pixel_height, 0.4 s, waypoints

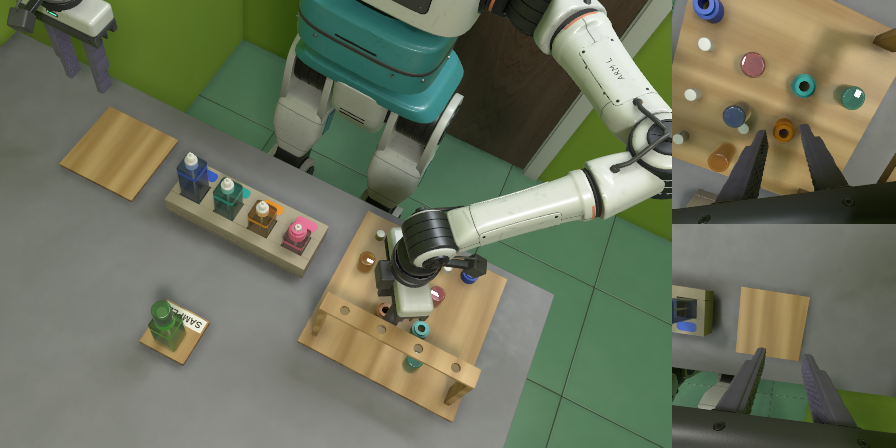R -290 820 666, 0 100 0, -90 0 44, 47. L 210 959 353, 0 100 0, 8 1 -100, 42. Base. Camera 1008, 11 88 46, 99 -13 0

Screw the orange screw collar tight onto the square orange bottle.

R087074188 L384310026500500500500 B500500500
